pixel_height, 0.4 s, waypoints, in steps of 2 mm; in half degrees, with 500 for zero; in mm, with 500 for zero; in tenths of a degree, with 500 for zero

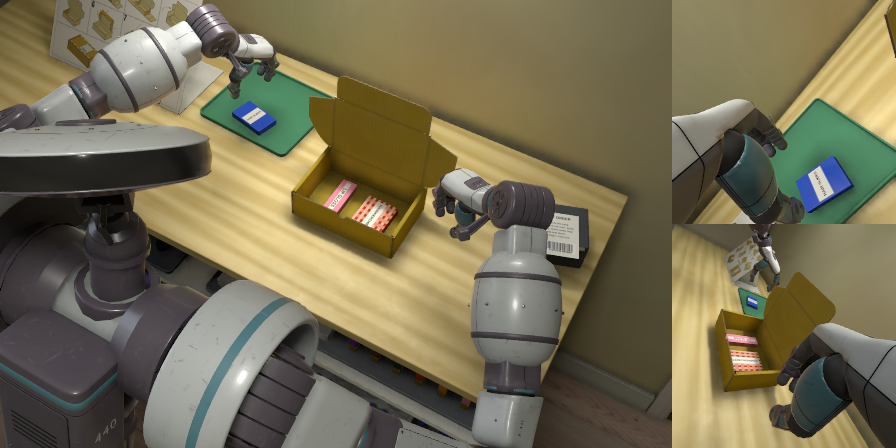R 254 1198 977, -7 98 16, -37 -18 91, 29, tips 22 33 153, 30 83 155, 6 83 154. L -164 1260 1429, -14 98 13, -69 0 -72, 74, tips 21 -11 153, 30 -106 155, 6 -105 154. Base. Camera 2206, 2 78 63, 100 -3 0

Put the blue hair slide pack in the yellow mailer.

R449218504500500500501t500500500i499500499m500500499 L252112424501500500501t500500500i500500500m500500500 B500500500
